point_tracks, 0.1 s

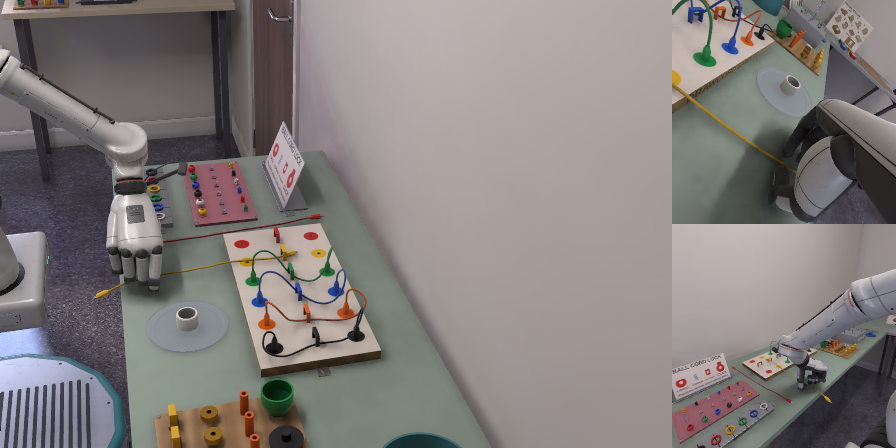R -390 125 1662, -4 85 53, 27 52 -81, 6, tips 25 47 154, 25 87 156, 9 62 105, -14 57 94, -30 55 85. Base. Camera 1002, 4 -85 -53
0: (146.0, 234.4, 1.598)
1: (150.7, 278.3, 1.672)
2: (151.6, 285.4, 1.651)
3: (0.025, 0.047, 0.154)
4: (0.025, 0.087, 0.156)
5: (0.009, 0.062, 0.105)
6: (-0.014, 0.057, 0.094)
7: (-0.030, 0.055, 0.085)
base: (0.000, 0.000, 0.000)

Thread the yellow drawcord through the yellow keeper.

0: (146.0, 234.6, 1.598)
1: (150.7, 279.0, 1.671)
2: (151.5, 285.0, 1.653)
3: (0.025, 0.051, 0.154)
4: (0.026, 0.083, 0.156)
